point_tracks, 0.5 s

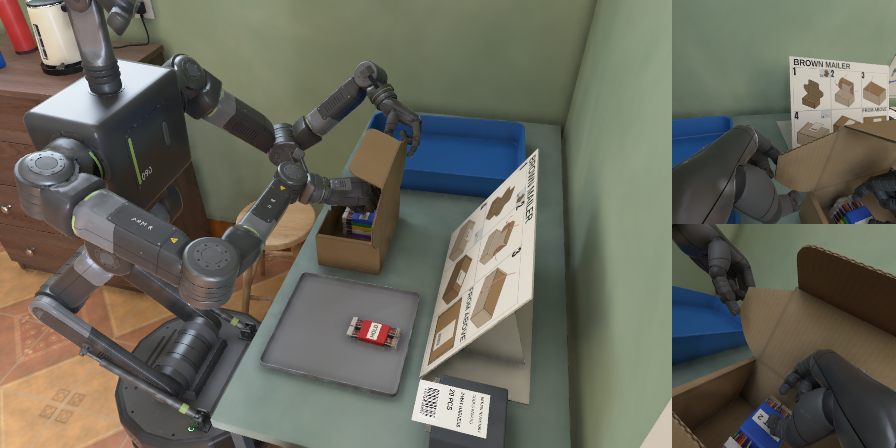R 82 -41 1222, 49 50 71, 86 -39 -32, 15, tips 15 26 124, 15 68 125, 7 43 74, -10 41 66, -21 39 59. L 161 -177 1268, -12 99 -9, -94 -8 32, 15, tips 15 -25 124, 15 -68 125, 6 -44 74, -10 -40 66, -21 -39 60. Base. Camera 1617, -5 -77 -63
0: (345.4, 176.7, 1.136)
1: (363.1, 208.4, 1.227)
2: (376.3, 202.5, 1.216)
3: (0.015, 0.026, 0.124)
4: (0.015, 0.068, 0.125)
5: (0.007, 0.043, 0.074)
6: (-0.010, 0.041, 0.066)
7: (-0.021, 0.039, 0.059)
10: (405.9, 103.0, 1.278)
11: (393.7, 150.3, 1.274)
12: (408.0, 150.9, 1.262)
13: (0.015, -0.025, 0.124)
14: (0.015, -0.068, 0.125)
15: (0.006, -0.044, 0.074)
16: (-0.010, -0.040, 0.066)
17: (-0.021, -0.039, 0.060)
base: (0.000, 0.000, 0.000)

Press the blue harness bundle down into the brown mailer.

0: (345.3, 179.7, 1.142)
1: (362.4, 211.2, 1.233)
2: (376.8, 204.8, 1.221)
3: (0.015, 0.021, 0.125)
5: (0.007, 0.044, 0.074)
6: (-0.010, 0.041, 0.065)
10: (405.9, 103.0, 1.278)
11: (393.6, 150.3, 1.273)
12: (407.9, 150.9, 1.262)
14: (0.014, -0.068, 0.126)
